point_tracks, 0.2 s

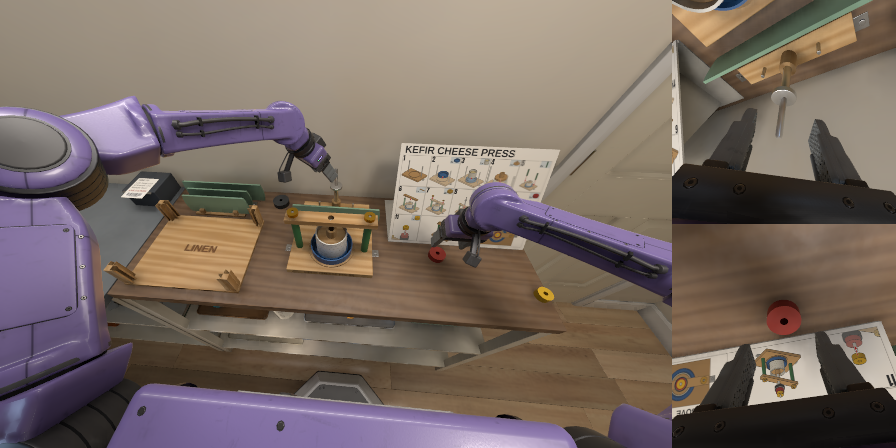R 312 51 622, 3 41 91, -100 -7 6, 64. L -34 -152 648, 35 27 90, -72 -54 44, 57. Base. Camera 604, 0 -63 -78
0: (469.9, 224.0, 0.513)
1: (462.9, 242.7, 0.620)
2: (431.7, 240.3, 0.625)
10: (303.2, 146.5, 0.540)
11: (314.3, 164.7, 0.665)
12: (332.7, 176.2, 0.631)
base: (0.000, 0.000, 0.000)

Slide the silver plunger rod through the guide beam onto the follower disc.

0: (469.9, 224.0, 0.513)
1: (462.9, 242.6, 0.620)
2: (431.7, 240.2, 0.625)
10: (307.7, 152.2, 0.562)
11: (317.6, 168.9, 0.686)
12: (335.5, 180.2, 0.652)
